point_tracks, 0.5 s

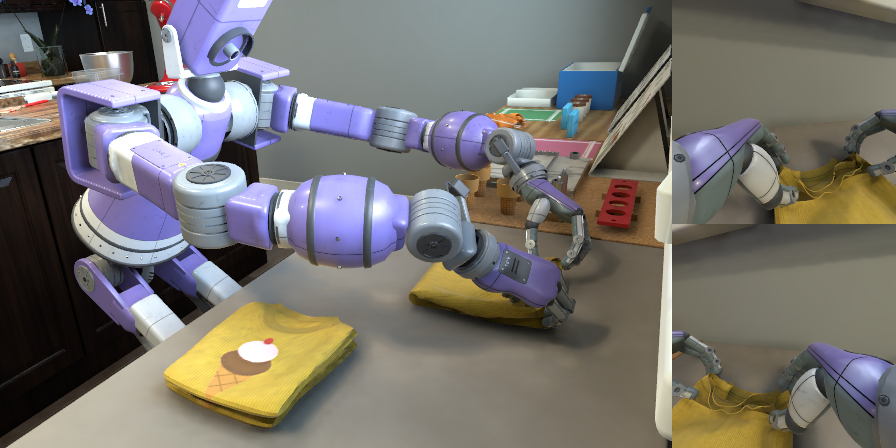R 280 108 774, 33 53 78, 87 15 -47, 34, tips 15 23 124, 21 71 125, 4 71 125, -13 72 122. L 352 54 893, -26 94 -20, -87 -14 47, 33, tips 15 -23 125, 21 -71 126, 4 -71 125, -13 -72 122. Base. Camera 442, -5 -93 -36
0: (527.1, 258.3, 0.680)
1: (512.4, 294.7, 0.787)
2: (551.8, 302.7, 0.762)
3: (0.015, 0.023, 0.124)
4: (0.021, 0.071, 0.125)
5: (0.004, 0.071, 0.125)
6: (-0.013, 0.072, 0.122)
10: (562.5, 188.1, 0.917)
11: (532.6, 253.3, 0.906)
12: (566.9, 258.8, 0.880)
13: (0.015, -0.023, 0.125)
14: (0.021, -0.071, 0.126)
15: (0.004, -0.071, 0.125)
16: (-0.013, -0.072, 0.122)
base: (0.000, 0.000, 0.000)

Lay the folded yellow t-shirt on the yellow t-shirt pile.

0: (507.6, 248.4, 0.701)
1: (508.3, 288.3, 0.803)
2: (555.6, 293.6, 0.762)
3: (0.015, 0.017, 0.124)
4: (0.021, 0.078, 0.125)
5: (0.004, 0.078, 0.125)
6: (-0.013, 0.078, 0.122)
10: (543.9, 186.4, 0.920)
11: (524.4, 255.6, 0.899)
12: (568.1, 254.8, 0.871)
13: (0.015, -0.016, 0.125)
14: (0.021, -0.077, 0.126)
15: (0.004, -0.077, 0.125)
16: (-0.013, -0.078, 0.122)
